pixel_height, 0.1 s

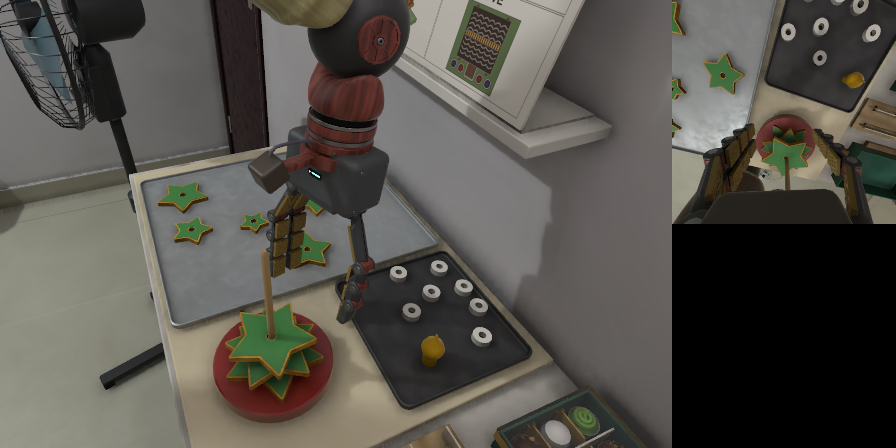R -9 390 345, -11 99 -12, 71 0 -70, 90. Camera 497, 3 65 76, 100 -4 0

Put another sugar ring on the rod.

R335286100504517493460
